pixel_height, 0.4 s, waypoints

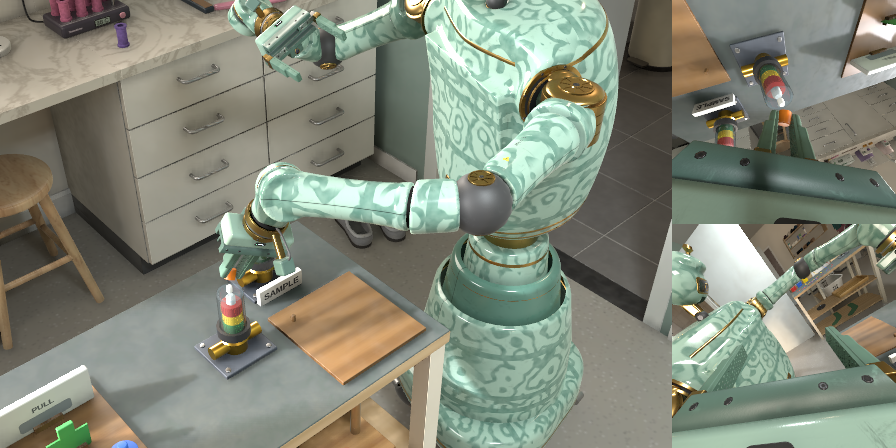R -40 778 1531, 67 7 -74, -70 40 -59, 110. L -177 957 1116, -45 88 17, -87 -38 -32, 16. Camera 1141, 0 61 79, 100 1 0

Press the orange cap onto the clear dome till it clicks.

R317053363 L231271182527476497484
